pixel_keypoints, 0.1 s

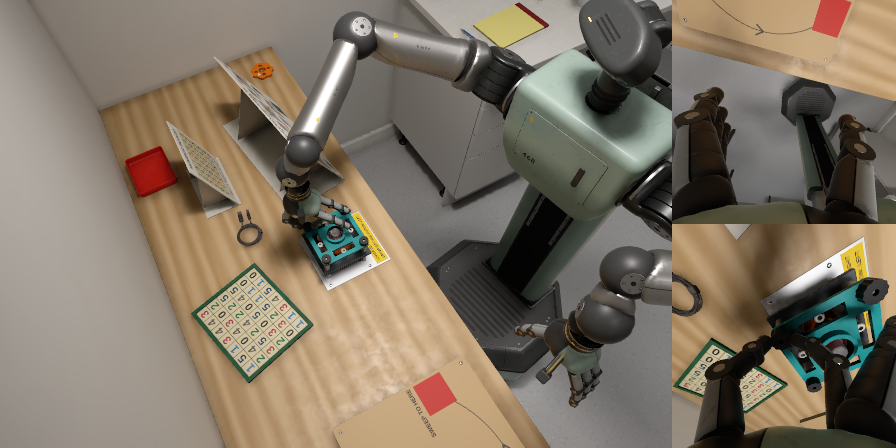R -72 1 1288, 10 51 85, 99 -9 -6, 19, tips 0 -23 145, 23 104 128, 0 14 147, -23 104 128. L 403 257 930, 4 51 86, -60 -67 43, 126, tips 0 76 145, 23 -74 147, 0 -74 147, -23 -74 147. Base. Camera 1222, -4 -51 -86

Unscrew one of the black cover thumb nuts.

R465462499467502497475495503t500510497i500500500m500483493r500500500 L736673500 B500500500
